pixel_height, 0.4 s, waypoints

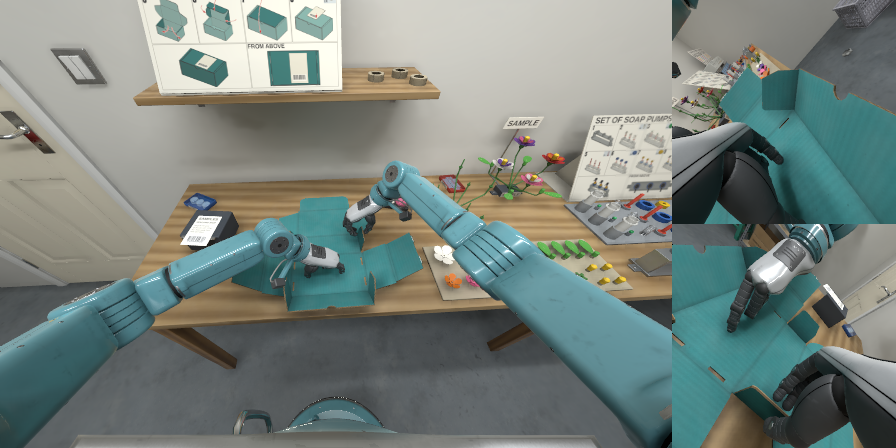R 76 534 454, 11 99 9, -99 11 -2, 19, tips 15 30 124, 21 64 125, 4 64 125. L -31 569 325, -1 99 12, -99 1 -15, 55, tips 12 1 124, 14 -93 125, 7 -44 67. Base. Head 0 48. Camera 585, 0 74 67, 100 0 0

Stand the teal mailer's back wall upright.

R359230050500500500487t500507500i500494500m500492500 L323277000498501499485t503496501i502503501m500500501 B500500500 E500499
